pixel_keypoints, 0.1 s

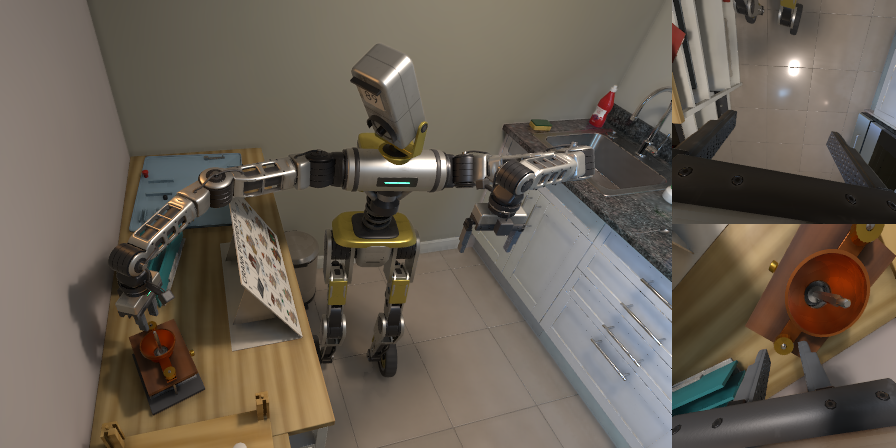R -462 234 1049, -8 75 66, -19 63 -75, 35. L 369 56 1055, -8 75 65, 99 0 13, 110. Base. Camera 1047, 8 -75 -66

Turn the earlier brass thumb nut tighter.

R298575472316612475303638474 L663476500 B500500500
